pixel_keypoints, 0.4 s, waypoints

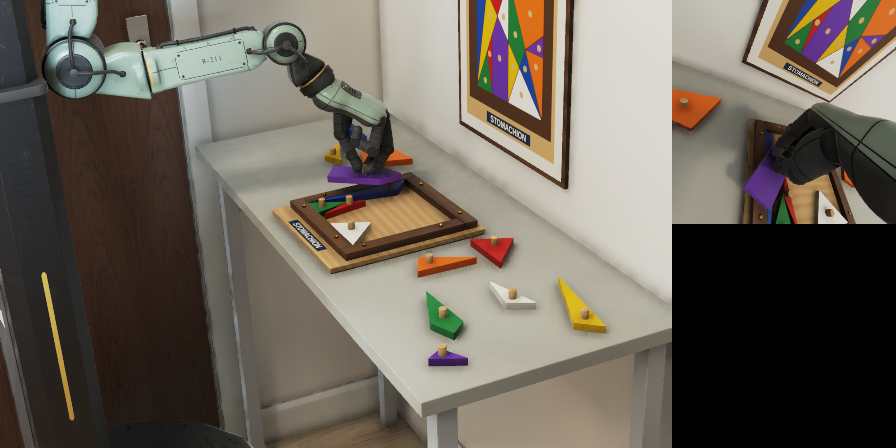R 49 -108 1975, 6 89 44, 100 -2 -9, 1, tips 20 46 148, 31 65 150, 8 66 150, -14 51 67. Base. Camera 834, -6 -90 -43

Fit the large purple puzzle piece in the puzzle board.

R525326480525423479533421482t501508498i499497499m500496498r500500500
